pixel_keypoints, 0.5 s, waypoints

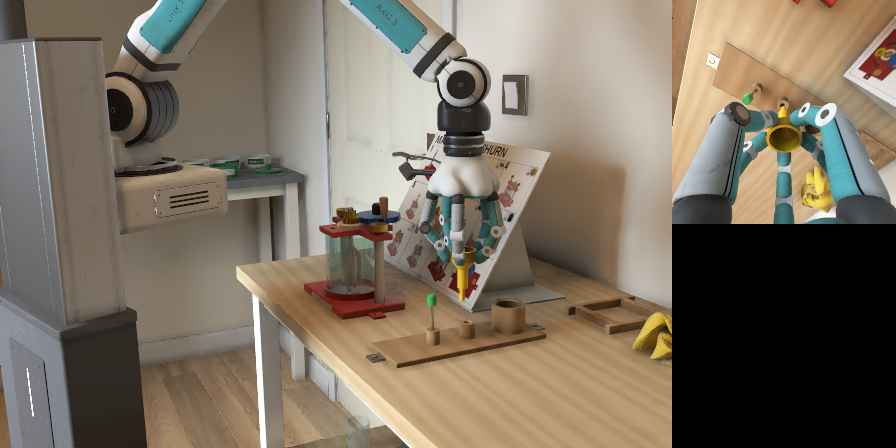R 192 43 1141, 3 98 22, 100 -3 -1, 34, tips 0 -25 146, 24 -8 145, 15 20 146, -15 21 146, -23 -8 146. Base. Camera 1285, -3 -98 -22

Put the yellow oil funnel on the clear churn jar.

R557325562546437556569435566t500509496i488504494m492489494r508490494l513505494 B500500500
